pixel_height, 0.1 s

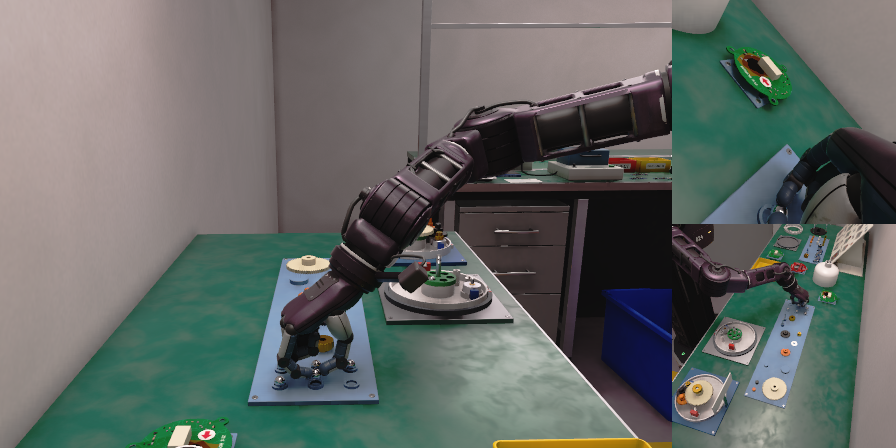R -27 315 557, 0 100 0, -97 0 -25, 2, tips 15 27 90, 16 47 92, 5 37 56, -8 34 50, -18 33 46. Base. Camera 332, 0 24 97, 100 1 0

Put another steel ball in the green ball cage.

R324342050500494500498t501505498i501496498r500501499l500500499 B500500500
